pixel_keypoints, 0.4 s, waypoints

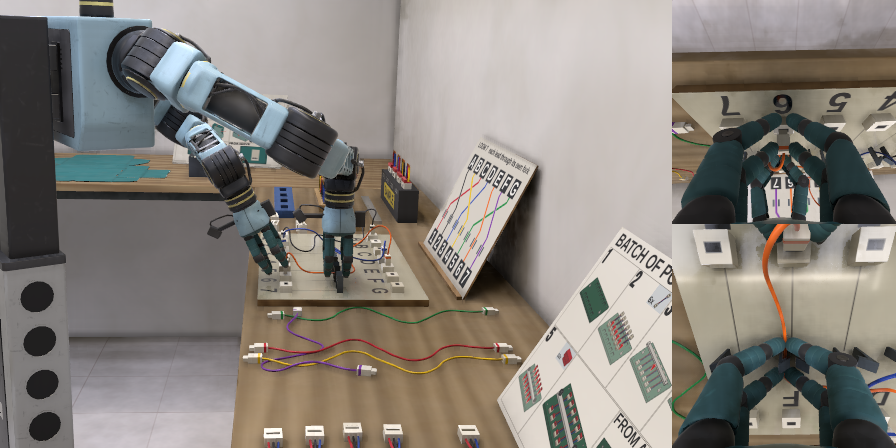R 2 93 1598, -4 97 24, -8 -24 97, 0, tips 19 -6 130, 19 9 130, -19 8 130, -19 -8 130. L -123 78 1593, 44 86 28, -7 -28 96, 3, tips 18 10 132, 19 -10 131, -19 -13 132, -19 12 132. Base. Camera 509, 3 -97 -24

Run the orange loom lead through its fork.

R502481500t500503499i500492497m500493497r500507497 L411487502439561500439564504t500500500i500500500m500538475r500463475 B500500500
